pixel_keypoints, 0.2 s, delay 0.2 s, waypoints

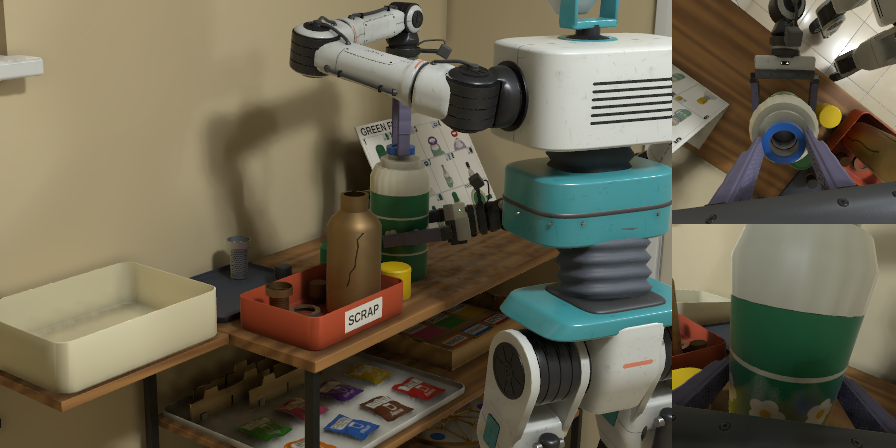R 112 17 2259, -98 15 11, 6 -27 96, 123. L 132 -159 2208, -1 96 27, 10 27 -96, 58. Base. Camera 725, 0 -96 -27

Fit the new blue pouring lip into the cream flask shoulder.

R608497500551524502552498498 L565294499566386502560375498 B500500500
